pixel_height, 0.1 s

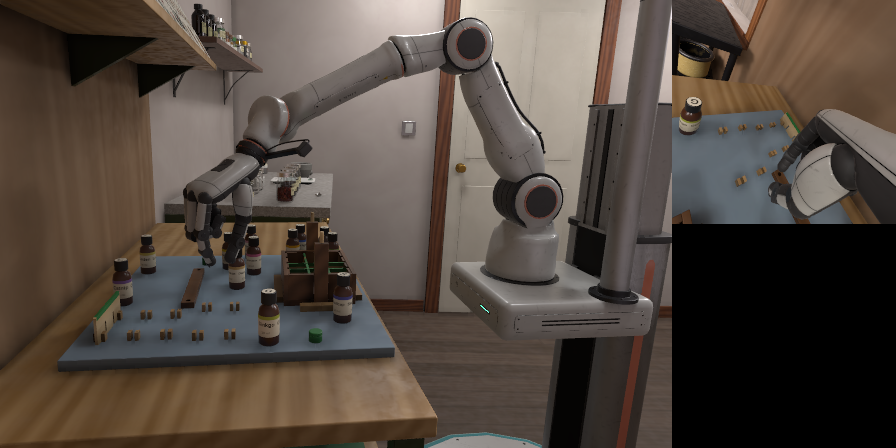R -210 250 876, -2 100 -5, -71 -5 -71, 8, tips 22 46 176, 22 88 178, 9 62 105, -14 57 94, -30 55 84. Base. Camera 365, 1 21 98, 100 -2 0

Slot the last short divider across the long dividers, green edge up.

R195256116500520503501t500500500i501500500m500500500l500500501 B500500500
